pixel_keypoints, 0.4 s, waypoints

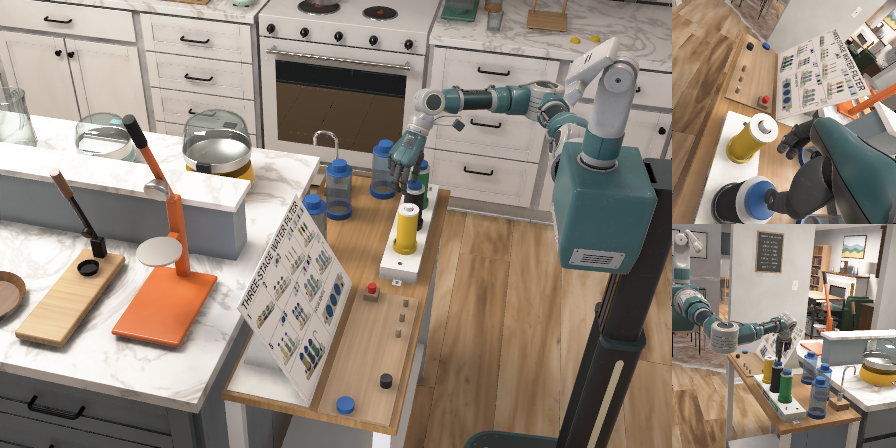R 192 -107 2019, -2 80 61, -57 49 -66, 47, tips 15 16 124, 23 78 125, 6 78 125, -10 41 66, -22 39 59. Base. Camera 2185, 2 -80 -60

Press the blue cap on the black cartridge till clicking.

R575376495578424497563443493t500495501i500505500m500505500r500500499l500500499 B500500500
